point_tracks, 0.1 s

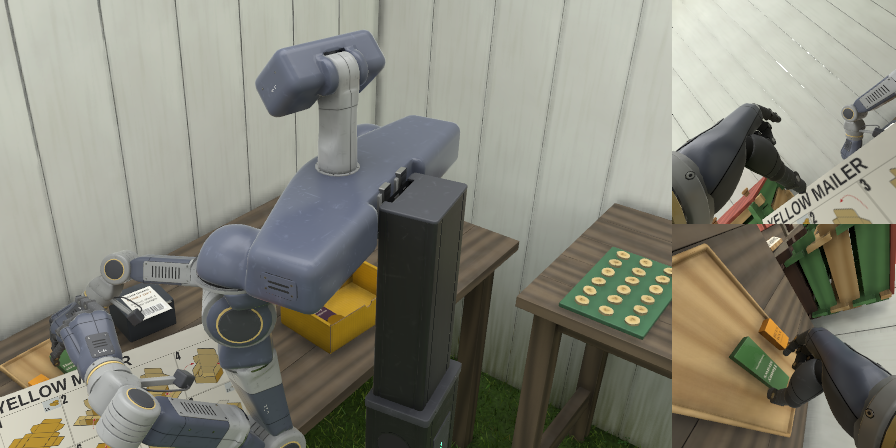R -569 279 1612, -27 67 69, -69 36 -63, 39, tips 15 9 124, 15 84 125, 6 43 74, -10 40 66, -21 39 60. L -403 180 1202, -54 14 83, 18 98 -5, 72, tips 15 12 123, 15 -106 123, 6 -44 75, -10 -40 66, -21 -39 60. Base. Camera 1904, 0 -87 -50
0: (73.2, 320.0, 1.530)
1: (83.9, 346.0, 1.631)
2: (58.9, 359.0, 1.594)
3: (0.015, 0.009, 0.124)
4: (0.015, 0.084, 0.125)
5: (0.006, 0.043, 0.074)
6: (-0.010, 0.040, 0.066)
7: (-0.021, 0.039, 0.060)
10: (106.5, 333.5, 1.103)
11: (89.7, 363.1, 1.200)
12: (80.3, 306.5, 1.205)
13: (0.015, 0.012, 0.123)
14: (0.015, -0.106, 0.123)
15: (0.006, -0.044, 0.075)
16: (-0.010, -0.040, 0.066)
17: (-0.021, -0.039, 0.060)
base: (0.000, 0.000, 0.000)

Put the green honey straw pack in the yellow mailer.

0: (75.1, 328.9, 1.541)
1: (85.6, 354.1, 1.642)
2: (60.5, 367.3, 1.605)
6: (-0.010, 0.041, 0.066)
10: (106.6, 333.5, 1.103)
11: (89.8, 363.1, 1.200)
12: (80.4, 306.5, 1.204)
13: (0.015, 0.011, 0.123)
14: (0.015, -0.105, 0.124)
15: (0.006, -0.043, 0.075)
16: (-0.010, -0.040, 0.067)
17: (-0.021, -0.038, 0.061)
